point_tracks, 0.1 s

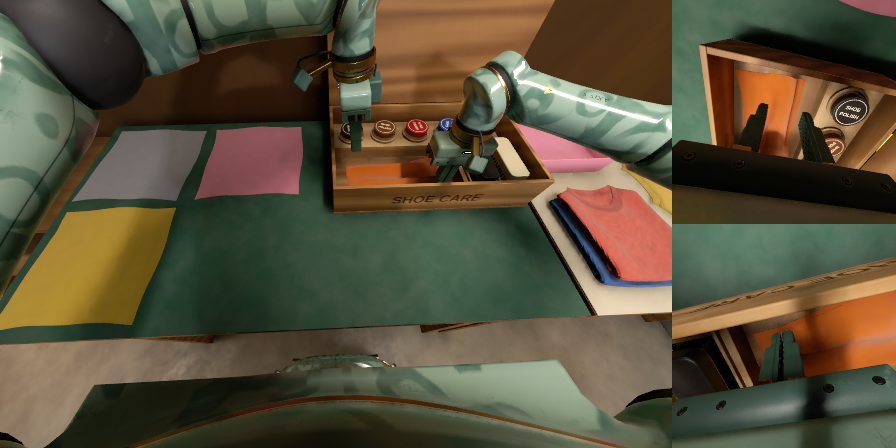R 243 -99 520, 0 51 86, -100 4 -2, 2. L 40 -178 460, 10 50 86, -2 -86 51, 39. Base. Head -3 60. Camera 1198, 0 -50 -87
0: (465.1, 136.8, 0.417)
1: (444.2, 180.0, 0.521)
2: (434.6, 180.4, 0.520)
10: (352.2, 73.1, 0.357)
11: (353.4, 127.0, 0.475)
12: (355.4, 145.9, 0.445)
base: (0.000, 0.000, 0.000)
head: (-0.046, 1.049)

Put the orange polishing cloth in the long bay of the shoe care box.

0: (464.9, 139.9, 0.421)
1: (448.0, 181.9, 0.525)
2: (430.9, 182.6, 0.524)
10: (352.1, 73.2, 0.357)
11: (353.4, 127.0, 0.475)
12: (355.3, 145.9, 0.445)
head: (-0.046, 1.047)
